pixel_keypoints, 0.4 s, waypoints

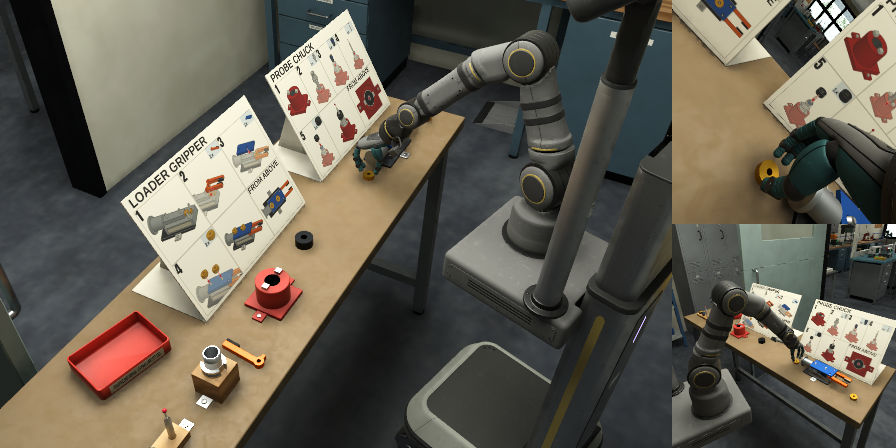R 80 -142 1668, 0 74 67, -88 -32 35, 26, tips 13 17 105, 19 55 105, 3 56 105. Base. Camera 1048, 1 -74 -67

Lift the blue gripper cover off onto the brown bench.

R541308495555377491524363499t500481500i499524500m500523500 B500500500
